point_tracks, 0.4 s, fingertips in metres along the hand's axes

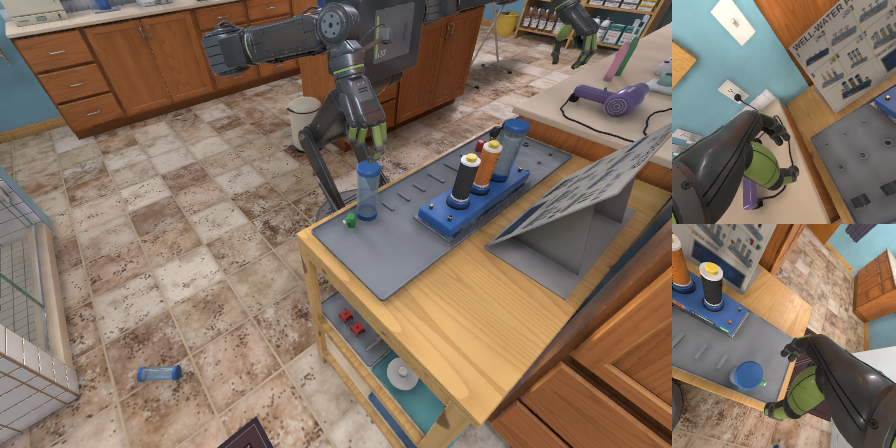R 57 -176 684, -9 57 82, 53 72 -44, 76, tips 15 1 124, 24 92 125, 6 92 125, -10 40 66, -21 39 60. L 676 -477 922, 6 73 68, -61 -51 60, 41, tips 15 -19 124, 23 -74 126, 6 -75 126, -10 -40 66, -22 -39 60. Base. Camera 1379, -3 -71 -70
0: (371.3, 91.7, 0.586)
1: (349.0, 129.0, 0.705)
2: (374.3, 155.7, 0.662)
3 thumb: (0.015, 0.001, 0.124)
4 index: (0.024, 0.092, 0.125)
5 middle: (0.006, 0.092, 0.125)
6 ring: (-0.010, 0.040, 0.066)
7 little: (-0.021, 0.039, 0.060)
10: (585.2, 11.8, 0.840)
11: (554.8, 58.5, 0.940)
12: (576.6, 62.5, 0.903)
13 thumb: (0.015, -0.019, 0.124)
14 index: (0.023, -0.074, 0.126)
15 middle: (0.006, -0.075, 0.126)
16 ring: (-0.010, -0.040, 0.066)
17 little: (-0.022, -0.039, 0.060)
base: (0.000, 0.000, 0.000)

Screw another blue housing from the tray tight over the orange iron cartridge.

0: (380.3, 106.3, 0.629)
1: (357.8, 139.0, 0.749)
2: (382.0, 164.8, 0.706)
6 ring: (-0.010, 0.040, 0.065)
7 little: (-0.021, 0.039, 0.059)
10: (585.2, 11.8, 0.840)
11: (554.7, 58.5, 0.940)
12: (576.6, 62.5, 0.903)
14 index: (0.024, -0.075, 0.126)
17 little: (-0.021, -0.039, 0.059)
